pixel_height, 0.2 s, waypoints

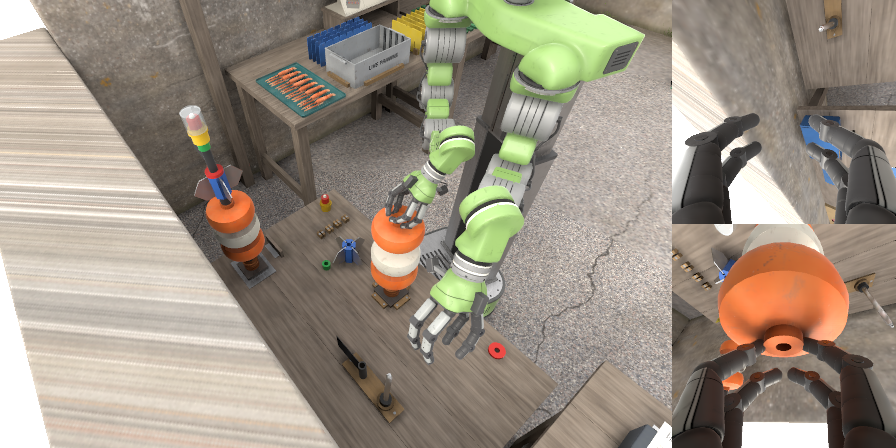R 118 808 684, -55 81 -18, 32 1 -95, 36, tips 18 -26 146, 18 26 146, -18 11 142, -18 -10 142. L 145 669 262, -27 83 -49, 86 44 26, 54, tips 19 35 147, 18 -35 147, -18 -34 147, -18 35 147. Base. Camera 1235, -4 77 64, 100 6 0

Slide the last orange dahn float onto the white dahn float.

R394223395500500500485t500509497i500485496m500500500r500500500 L438346566500500500501t500501500i500500500r500500500 B500500500
